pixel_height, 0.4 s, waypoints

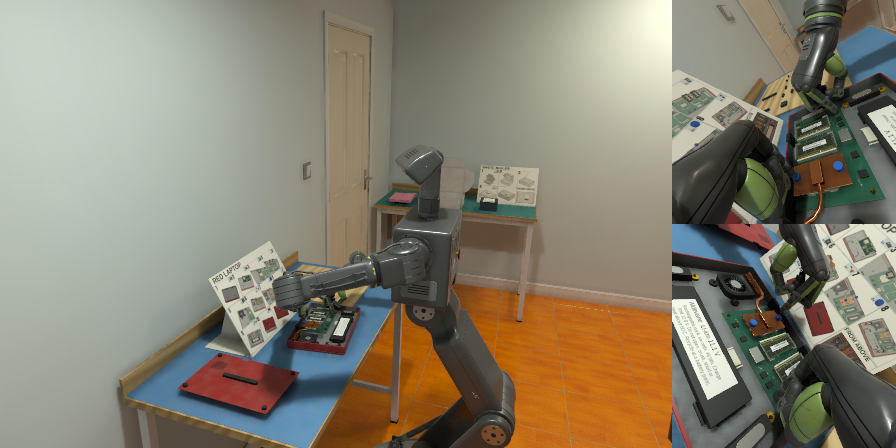R -15 849 1656, -1 100 0, -96 -1 -28, 0, tips 21 44 80, 18 46 124, 6 44 74, -10 40 66, -22 39 60. L -125 823 1559, 7 96 27, 4 27 -96, 0, tips 21 -44 80, 17 -47 124, 6 -44 74, -10 -41 66, -22 -38 60. Base. Camera 877, 0 29 96, 100 0 0

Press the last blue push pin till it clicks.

R333314010500500499500t500500500i499503501r500500500 L302316053500500500500t500499500i500499501m500500500r500500500l500500500 B500500500
